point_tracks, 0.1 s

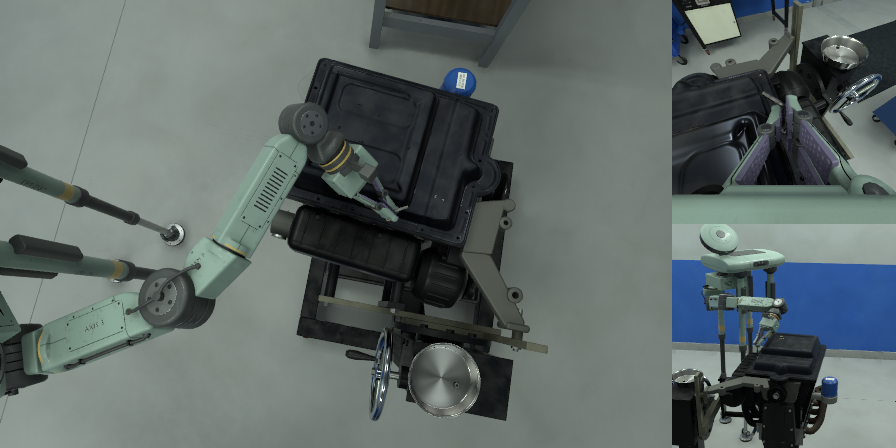R 104 -28 884, 65 58 49, -61 79 -13, 4. Camera 1885, 0 -17 -99
0: (348.9, 169.7, 0.825)
1: (391.1, 204.0, 0.885)
2: (384.0, 213.5, 0.882)

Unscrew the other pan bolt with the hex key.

0: (349.1, 170.3, 0.828)
1: (390.3, 205.1, 0.889)
2: (384.4, 213.0, 0.886)
